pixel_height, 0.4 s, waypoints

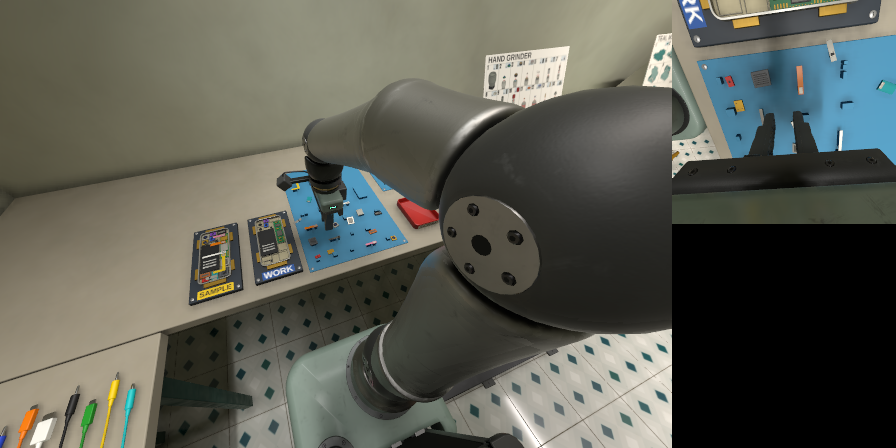R -23 438 381, 0 100 0, -30 0 95, 21. Camera 485, 0 76 65, 100 0 0

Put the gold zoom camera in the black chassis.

R388228038500503500500
